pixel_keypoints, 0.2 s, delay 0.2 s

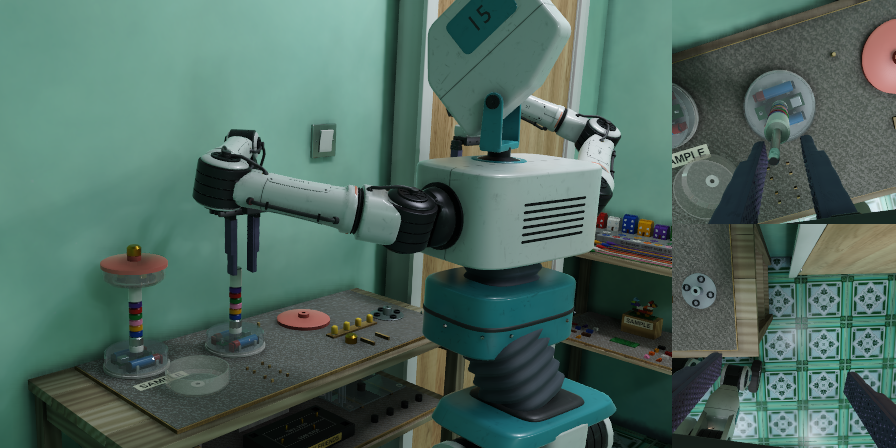R 347 -82 1870, -3 98 21, 81 -10 58, 128. L -197 91 1569, -3 98 22, 80 -11 60, 36. Base. Camera 621, 3 -98 -21

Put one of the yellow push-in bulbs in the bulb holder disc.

R640378500 L445504510453583509434589510 B500500500
